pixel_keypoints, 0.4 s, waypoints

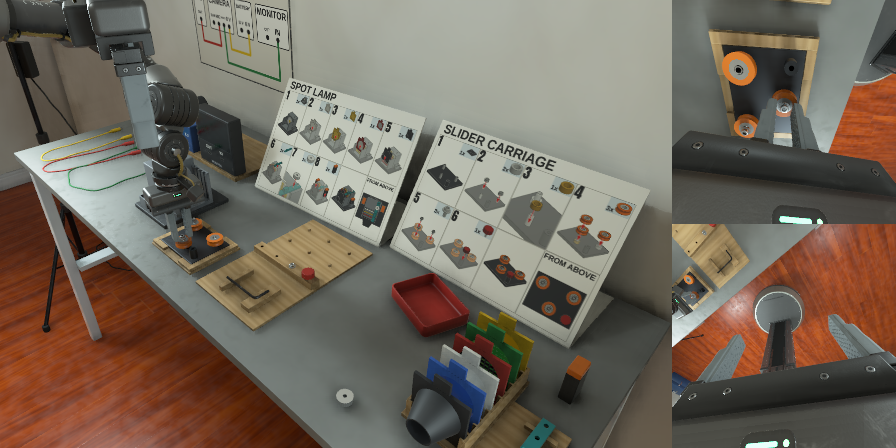R -209 -117 545, 0 83 55, 40 51 -76, 110. L -336 19 1119, 0 83 55, -82 32 -48, 20. Base. Camera 680, 0 -83 -55

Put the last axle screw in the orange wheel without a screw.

R277154500 L350426475351505475368495477 B500500500
